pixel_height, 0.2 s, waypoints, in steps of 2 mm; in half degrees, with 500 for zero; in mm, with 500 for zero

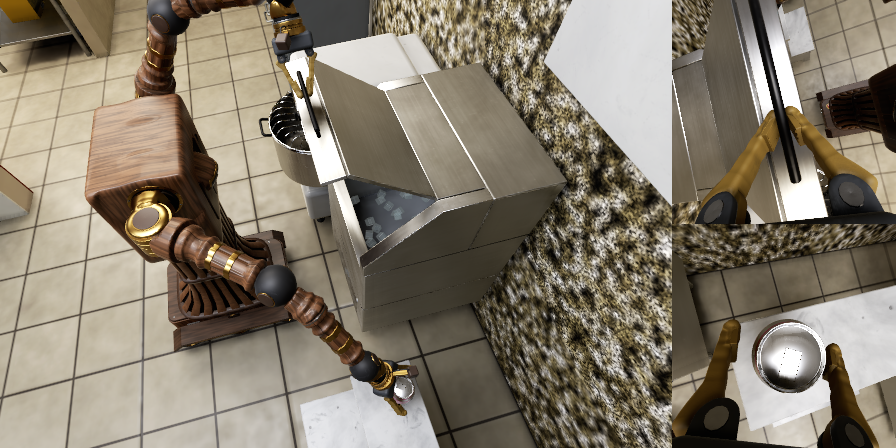R 129 1154 173, 53 84 -13, -24 0 -97, 100. L -103 592 731, 16 86 -48, -97 5 -24, 3. Camera 1736, -4 85 53, 100 5 0

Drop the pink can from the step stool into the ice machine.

R403388291500500499500 L302089574499500499497
